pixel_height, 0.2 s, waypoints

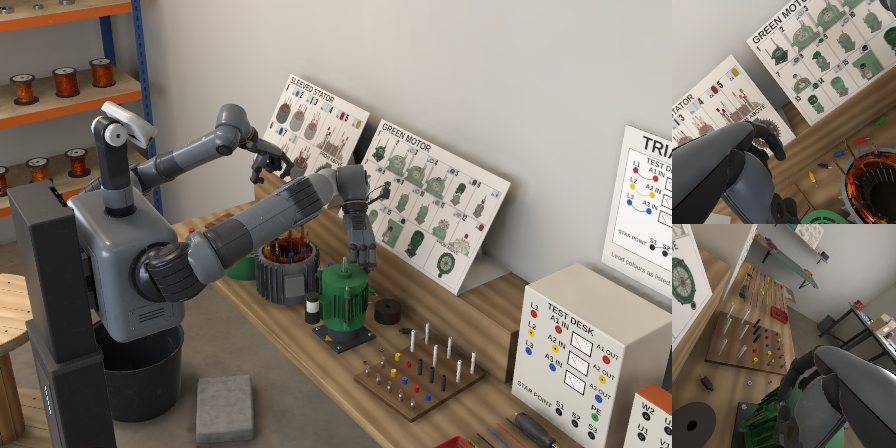R 74 1109 1801, -2 100 -1, 16 0 -99, 0, tips 16 35 108, 25 55 110, 6 45 64, -14 43 56. L -175 1003 2077, 0 100 0, -79 0 -62, 28, tips 17 -16 108, 27 -78 109, 6 -44 75, -13 -40 66. Base. Camera 1292, 0 48 88, 100 0 0

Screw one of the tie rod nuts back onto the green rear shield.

R364266184500500500500t503510496i499490494m500500500r500500500 L270180289500500500501t500500500i500500500m500500500r500500500 B500500500
